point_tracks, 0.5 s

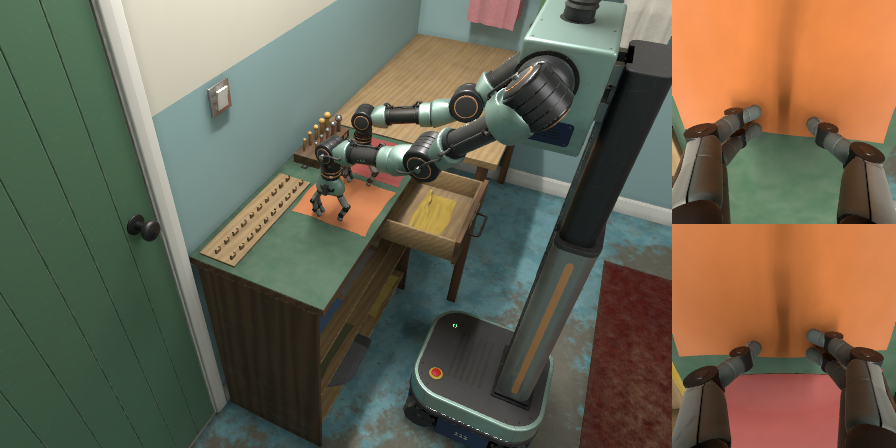R 80 -152 1711, -3 77 64, -89 -31 33, 49, tips 0 -34 146, 12 33 147, -12 33 147. L -18 -33 1572, -2 75 67, 89 31 -32, 50, tips 0 34 145, 12 -33 147, -12 -33 147. Base. Camera 1828, 1 -75 -66
0: (360.7, 148.3, 1.635)
1: (367.6, 181.4, 1.700)
2: (349.2, 175.7, 1.723)
3: (0.000, -0.034, 0.146)
4: (0.012, 0.033, 0.147)
5: (-0.012, 0.033, 0.147)
10: (329.7, 182.0, 1.492)
11: (339.2, 215.9, 1.561)
12: (319.5, 209.2, 1.583)
13: (0.000, 0.034, 0.145)
14: (0.012, -0.033, 0.147)
15: (-0.012, -0.033, 0.147)
base: (0.000, 0.000, 0.000)

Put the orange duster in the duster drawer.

0: (360.3, 150.3, 1.638)
1: (366.7, 182.8, 1.705)
2: (349.8, 177.4, 1.726)
3: (0.000, -0.030, 0.145)
4: (0.012, 0.029, 0.147)
5: (-0.012, 0.029, 0.146)
10: (329.9, 183.5, 1.498)
11: (338.7, 217.2, 1.566)
12: (320.0, 210.7, 1.588)
13: (0.000, 0.031, 0.145)
14: (0.012, -0.030, 0.146)
15: (-0.012, -0.030, 0.146)
